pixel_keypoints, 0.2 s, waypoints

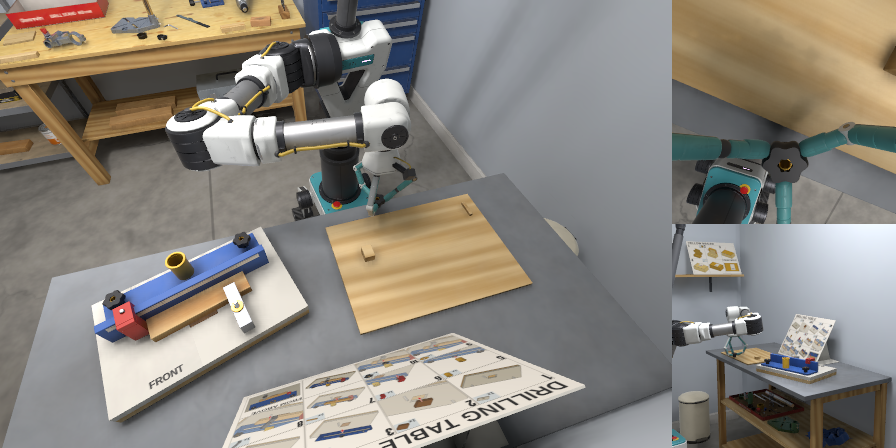R 108 -43 832, 4 63 77, -98 16 -7, 29, tips 0 -20 166, 18 10 167, -19 11 167. Base. Camera 654, -2 -61 -79

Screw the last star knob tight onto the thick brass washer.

R528411437535470433523475430t500505497i492495497m507496497 B500500500
